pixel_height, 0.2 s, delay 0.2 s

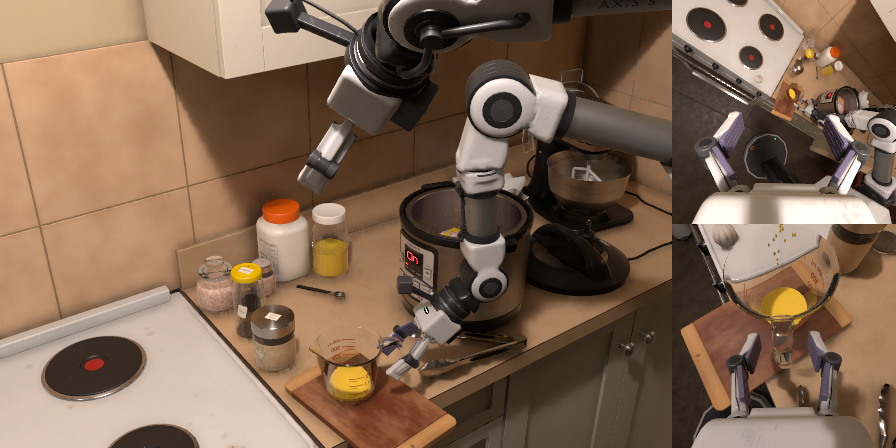R 75 816 1050, -71 69 -11, -14 0 99, 60. L -6 263 669, -33 75 57, 45 -41 79, 96. Camera 888, -1 46 89, 100 3 0

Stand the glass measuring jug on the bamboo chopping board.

R416333121501500500500 L336143625500500500500
